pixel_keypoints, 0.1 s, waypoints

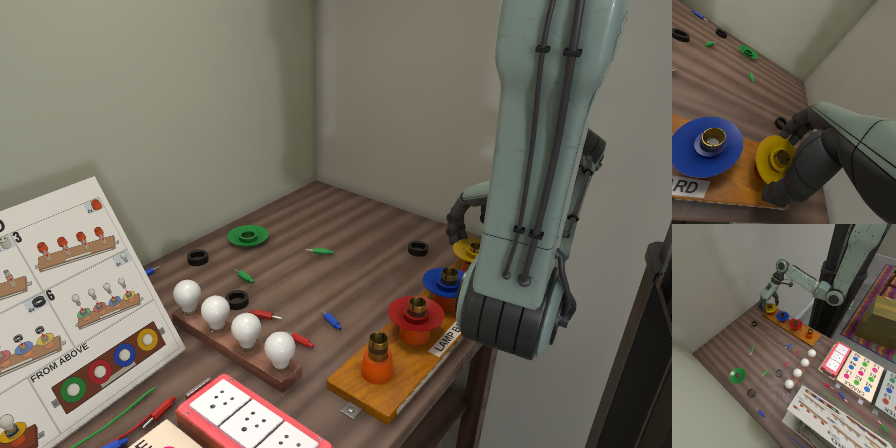R 261 41 998, -2 87 49, -57 -42 71, 80, tips 20 5 149, 31 104 150, 8 104 150, -13 51 67. Base. Camera 1447, 1 -88 -48

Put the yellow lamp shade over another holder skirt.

R650449503657553508623521498t500512499i499492500m500495499r500499500 B500500501
